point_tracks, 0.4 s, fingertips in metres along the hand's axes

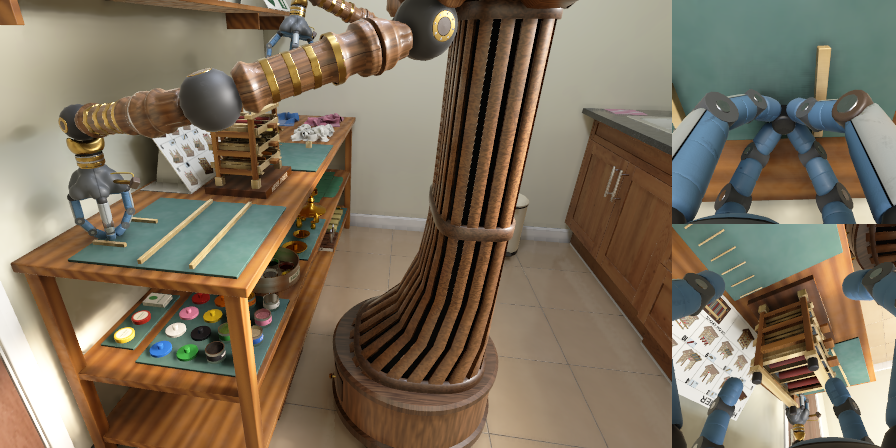R -172 -606 1518, -15 96 23, 18 25 -95, 140, tips 0 -80 179, 79 0 179, 0 79 179, -79 0 179. L -592 19 1031, -1 90 44, 55 37 -75, 15, tips 0 17 178, 17 0 178, 0 -18 178, -17 0 178. Base. Camera 1302, 0 -90 -44
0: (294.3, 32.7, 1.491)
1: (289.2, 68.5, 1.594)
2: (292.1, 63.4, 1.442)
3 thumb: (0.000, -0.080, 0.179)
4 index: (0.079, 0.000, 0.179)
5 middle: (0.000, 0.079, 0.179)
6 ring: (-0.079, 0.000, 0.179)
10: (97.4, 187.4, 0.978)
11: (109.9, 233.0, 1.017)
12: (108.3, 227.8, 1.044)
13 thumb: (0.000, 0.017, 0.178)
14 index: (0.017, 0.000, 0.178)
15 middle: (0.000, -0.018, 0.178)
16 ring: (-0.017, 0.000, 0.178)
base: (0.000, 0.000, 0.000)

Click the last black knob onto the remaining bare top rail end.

0: (294.4, 32.7, 1.490)
1: (289.2, 68.5, 1.594)
2: (292.1, 63.3, 1.442)
5 middle: (0.000, 0.080, 0.179)
10: (96.7, 184.3, 0.974)
11: (108.9, 229.1, 1.019)
12: (108.0, 226.1, 1.034)
13 thumb: (0.000, 0.001, 0.168)
14 index: (-0.007, 0.000, 0.163)
15 middle: (0.000, 0.006, 0.162)
16 ring: (0.008, 0.000, 0.162)
